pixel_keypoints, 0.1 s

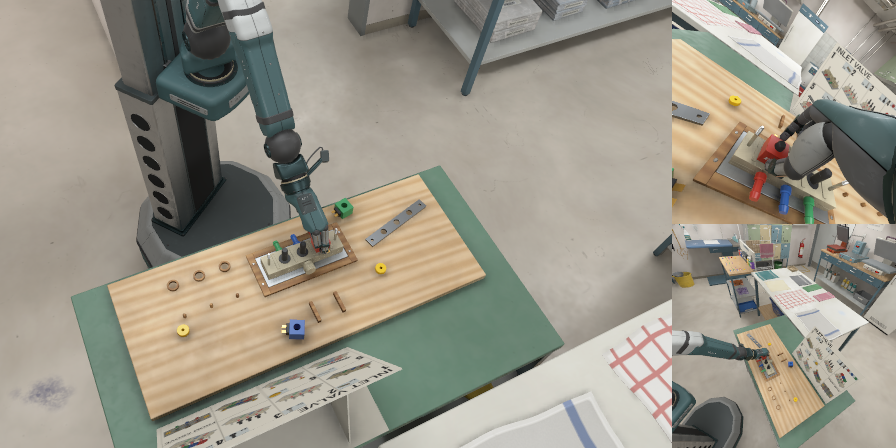R -36 38 1384, 10 62 78, 35 71 -61, 22, tips 15 21 124, 15 72 125, 6 43 70. Base. Camera 1264, 8 -54 -84

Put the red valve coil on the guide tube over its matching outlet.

R476473500481518497485530503t500503500i500497500m500500499 B500500500
